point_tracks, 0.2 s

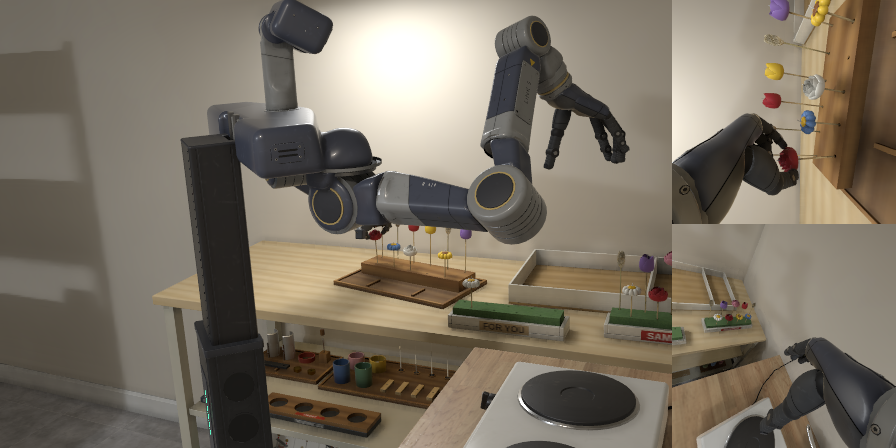R 424 -113 1295, 8 96 26, 97 -13 19, 96, tips 15 -12 123, 21 106 124, 4 106 125, -13 107 122, -28 104 102. L 120 29 2238, 1 54 84, -94 28 -18, 22, tips 15 -21 124, 15 -70 125, 7 -45 63, -10 -42 56, -22 -41 51. Base. Camera 743, -7 -96 -25
0: (580.2, 87.8, 1.263)
1: (548.9, 161.5, 1.284)
2: (609.7, 153.9, 1.306)
3: (0.015, -0.012, 0.123)
4: (0.021, 0.106, 0.124)
5: (0.004, 0.106, 0.125)
6: (-0.013, 0.107, 0.122)
7: (-0.028, 0.104, 0.102)
10: (376.7, 210.2, 2.137)
11: (368.6, 234.6, 2.234)
12: (381.7, 230.6, 2.242)
13: (0.015, -0.021, 0.124)
14: (0.015, -0.070, 0.125)
15: (0.007, -0.045, 0.063)
16: (-0.010, -0.042, 0.056)
17: (-0.022, -0.041, 0.051)
base: (0.000, 0.000, 0.000)

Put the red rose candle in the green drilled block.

0: (580.4, 87.9, 1.263)
1: (549.0, 161.5, 1.284)
2: (609.8, 154.0, 1.306)
10: (373.3, 206.5, 2.117)
11: (367.4, 230.6, 2.215)
12: (375.9, 228.0, 2.220)
13: (0.016, -0.031, 0.122)
14: (0.016, -0.060, 0.123)
16: (-0.011, -0.042, 0.056)
17: (-0.021, -0.041, 0.051)
